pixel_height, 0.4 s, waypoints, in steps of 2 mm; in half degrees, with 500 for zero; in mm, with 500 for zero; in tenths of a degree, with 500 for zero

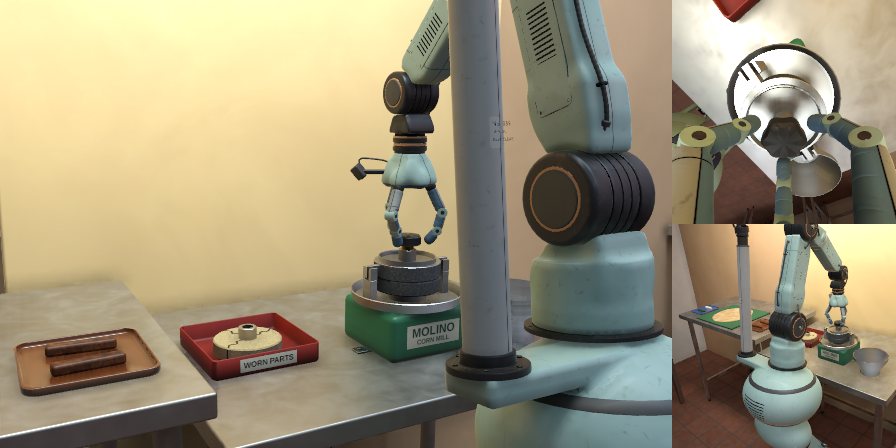R 131 230 1171, 1 100 0, 56 0 83, 57, tips 0 -37 146, 32 18 146, -32 18 146. Base. Camera 1232, 0 18 98, 100 -1 0

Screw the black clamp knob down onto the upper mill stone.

R407235500499395500501t500500500i501500500m500500500 B500500500
